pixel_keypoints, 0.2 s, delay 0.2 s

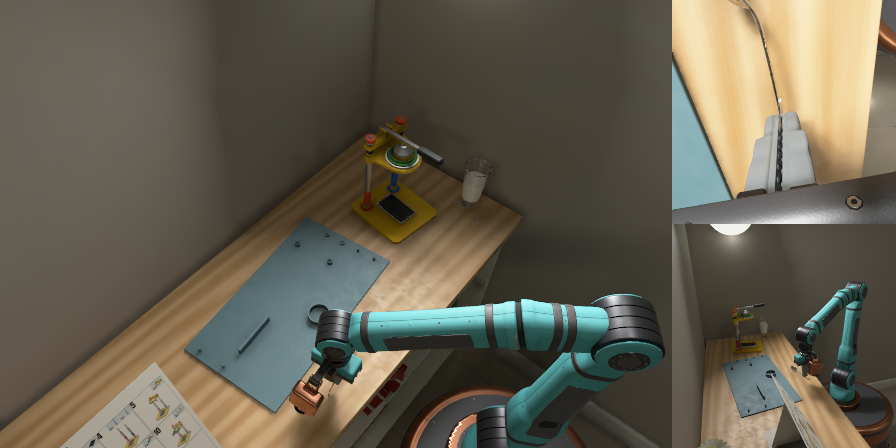R 1 371 1373, 0 63 78, 85 41 -33, 2. Base. Camera 1347, 0 -64 -77

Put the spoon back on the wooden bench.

R497708519494739516499743518 B500500500
